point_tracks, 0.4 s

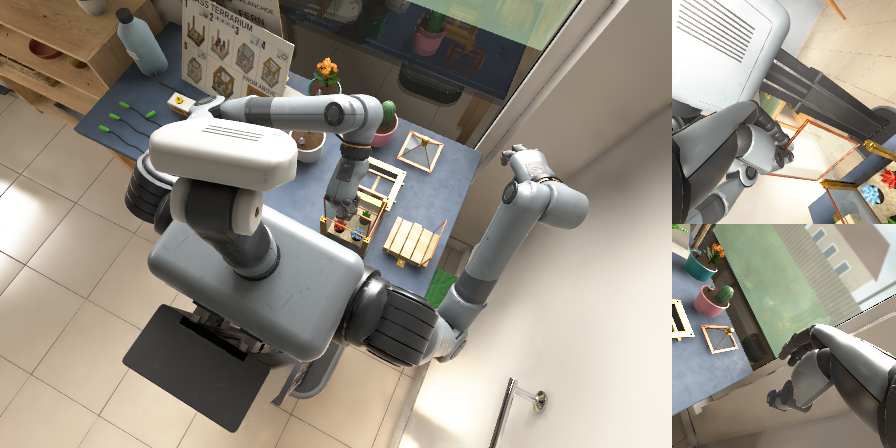R 415 -115 852, 20 8 98, -9 -99 10, 51, tips 17 13 123, 27 80 124, 6 80 124, -13 40 66. L 25 -33 833, 21 58 78, 50 -76 42, 0, tips 16 -38 123, 24 -51 125, 6 -52 124, -14 -43 56. Base. Camera 1924, 3 -34 -94
0: (526.7, 161.7, 0.735)
1: (512.5, 188.9, 0.849)
2: (508.3, 159.8, 0.856)
3: (0.017, 0.013, 0.123)
4: (0.027, 0.080, 0.124)
5: (0.006, 0.080, 0.124)
6: (-0.013, 0.040, 0.066)
10: (334.8, 173.1, 0.739)
11: (348.0, 205.8, 0.837)
12: (343.8, 212.1, 0.829)
13: (0.016, -0.038, 0.123)
14: (0.024, -0.051, 0.125)
15: (0.006, -0.052, 0.124)
16: (-0.014, -0.043, 0.056)
base: (0.000, 0.000, 0.000)

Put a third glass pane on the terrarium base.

0: (526.6, 161.8, 0.735)
1: (512.5, 189.0, 0.849)
2: (508.3, 159.8, 0.856)
4: (0.026, 0.080, 0.124)
10: (335.4, 175.7, 0.752)
11: (347.7, 207.3, 0.851)
12: (343.7, 213.6, 0.843)
13: (0.021, -0.065, 0.111)
14: (0.023, -0.033, 0.117)
15: (0.006, -0.041, 0.118)
16: (-0.013, -0.043, 0.056)
